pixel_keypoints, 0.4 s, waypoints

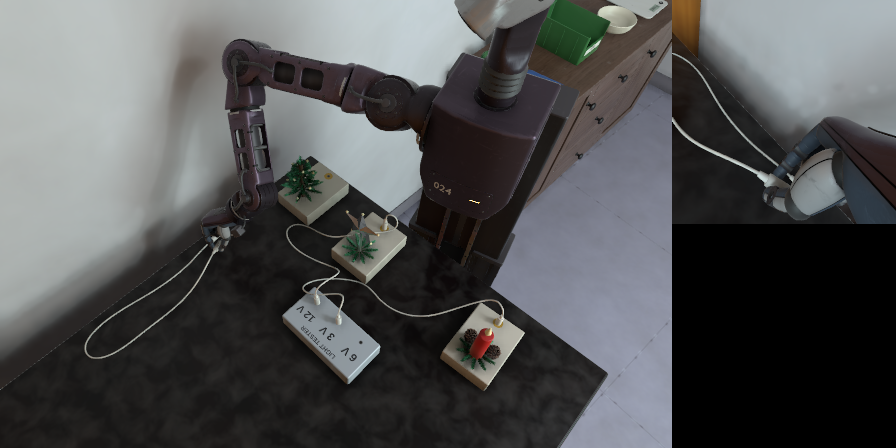R -279 50 1203, -13 76 63, -93 -31 18, 3, tips 13 26 104, 14 47 105, 6 37 55, -8 34 50, -18 33 45. Base. Camera 2071, 0 -57 -82

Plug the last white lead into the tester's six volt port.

R369470480377538475370537472t501506498i501495498m500500500r499501500l500500500 B500500500
